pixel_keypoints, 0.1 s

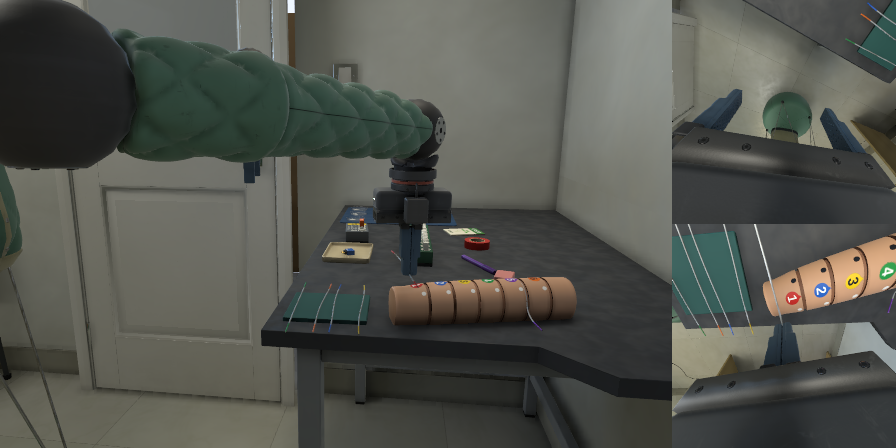R 113 66 777, -1 98 22, 100 0 5, 0. L -175 -106 1054, 0 98 21, 6 21 -97, 110. Camera 1112, 0 -98 -21

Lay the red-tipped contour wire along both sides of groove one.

R594458493585573493598573494 L414337500413430500419419500
